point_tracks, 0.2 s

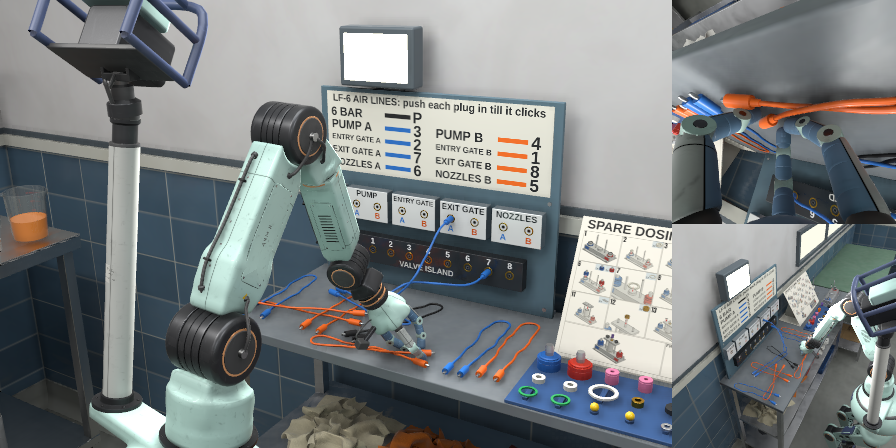R 171 262 1705, 58 71 40, -20 -36 91, 20, tips 0 -37 144, 5 6 145, -9 4 147. Base. Camera 1677, -3 -95 -32
0: (384.0, 308.7, 1.657)
1: (418.1, 351.0, 1.687)
2: (412.7, 341.6, 1.724)
3: (0.000, -0.037, 0.144)
4: (0.005, 0.006, 0.145)
5: (-0.009, 0.004, 0.147)
base: (0.000, 0.000, 0.000)

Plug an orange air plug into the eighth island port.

0: (386.3, 308.0, 1.660)
1: (420.7, 351.7, 1.684)
2: (415.9, 341.2, 1.725)
4: (0.014, 0.008, 0.149)
5: (-0.007, 0.004, 0.147)
